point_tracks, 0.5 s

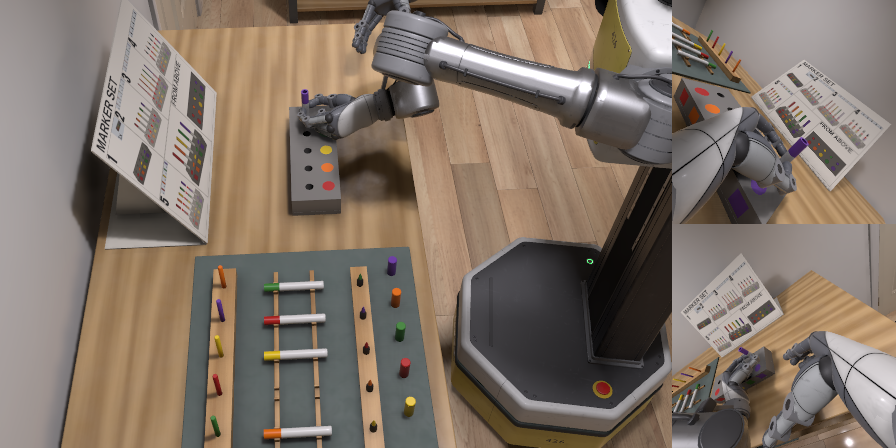R 101 -387 1588, -10 97 -23, -88 2 47, 104, tips 9 -10 133, 25 112 135, 6 113 135, -11 113 131. L -64 -239 1555, -83 -22 51, 51 -68 53, 2, tips 18 -38 122, 19 -64 124, 7 -48 70, -11 -45 61. Base. Camera 1145, 0 -62 -78
0: (388.1, -12.6, 1.615)
1: (410.7, 34.9, 1.559)
2: (356.8, 42.6, 1.617)
3: (0.009, -0.010, 0.133)
4: (0.025, 0.112, 0.135)
5: (0.006, 0.113, 0.135)
6: (-0.011, 0.113, 0.131)
10: (353.3, 115.3, 1.494)
11: (306.9, 103.8, 1.561)
12: (301.3, 110.1, 1.549)
13: (0.018, -0.038, 0.122)
14: (0.019, -0.064, 0.124)
15: (0.007, -0.048, 0.070)
16: (-0.011, -0.045, 0.061)
base: (0.000, 0.000, 0.000)

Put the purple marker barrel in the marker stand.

0: (387.8, -12.5, 1.615)
1: (410.4, 35.0, 1.559)
2: (356.6, 42.7, 1.617)
5: (0.007, 0.113, 0.135)
10: (353.4, 117.6, 1.498)
11: (307.6, 105.2, 1.566)
12: (301.0, 112.7, 1.553)
13: (0.017, -0.035, 0.122)
14: (0.018, -0.067, 0.124)
16: (-0.011, -0.045, 0.062)
